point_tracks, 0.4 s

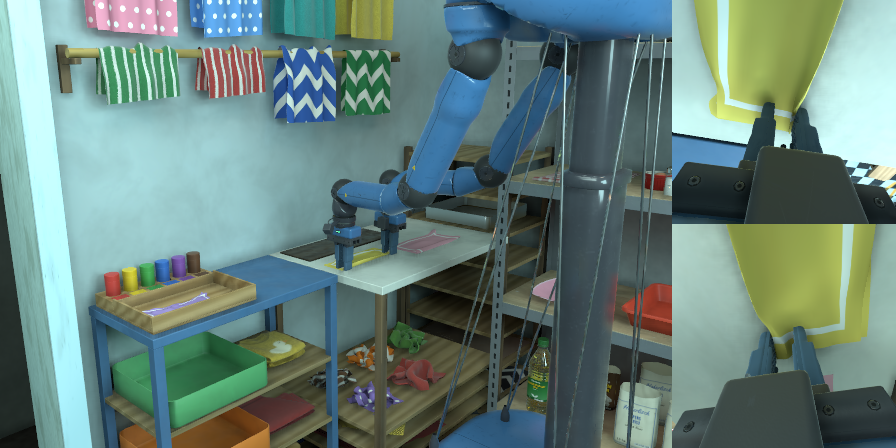R 172 82 2054, 0 97 25, -73 -17 66, 21. L 24 122 1902, 0 97 25, 73 17 -66, 20. Base. Camera 1323, -1 -97 -24
0: (389.3, 212.4, 2.024)
1: (393.4, 249.8, 2.041)
2: (383.5, 247.3, 2.067)
10: (343.2, 225.0, 1.871)
11: (348.1, 265.4, 1.889)
12: (338.1, 262.4, 1.915)
base: (0.000, 0.000, 0.000)

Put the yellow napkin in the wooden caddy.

0: (387.9, 212.8, 2.028)
1: (391.0, 249.9, 2.048)
2: (383.6, 248.0, 2.068)
10: (342.0, 225.1, 1.875)
11: (345.5, 265.0, 1.896)
12: (338.3, 262.9, 1.915)
